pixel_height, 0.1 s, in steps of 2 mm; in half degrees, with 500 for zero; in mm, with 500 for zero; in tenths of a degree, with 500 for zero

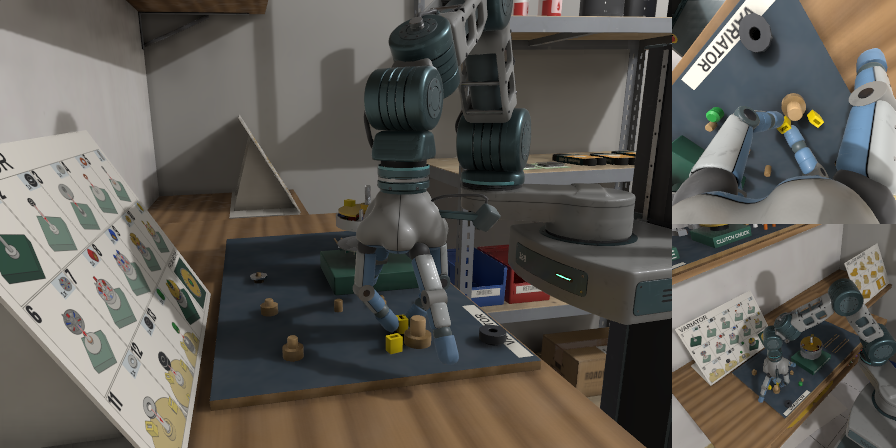R 76 258 570, 0 100 0, -96 0 -29, 8, tips 0 -13 157, 114 0 146, 0 14 157, -116 0 145. Base. Camera 1154, -1 24 97, 100 2 0

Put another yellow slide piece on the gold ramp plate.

R397304455500488500492t500504498i494500504m500493497r503500502 B500500500
